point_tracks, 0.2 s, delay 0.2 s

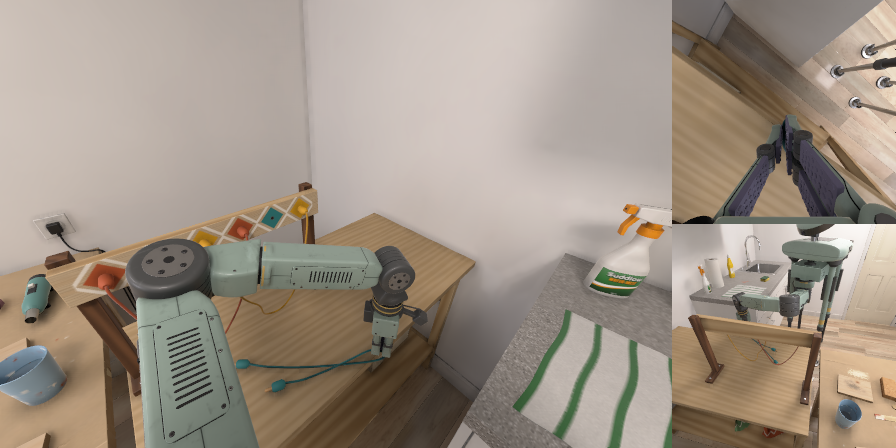R 110 299 602, 1 87 50, -21 49 -84, 3. Base. Camera 1360, 0 -86 -51
0: (384.9, 312.3, 0.542)
1: (380.6, 341.8, 0.612)
2: (380.0, 350.5, 0.592)
base: (0.000, 0.000, 0.000)

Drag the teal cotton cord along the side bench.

0: (390.8, 295.4, 0.604)
1: (385.0, 323.6, 0.675)
2: (386.2, 330.1, 0.658)
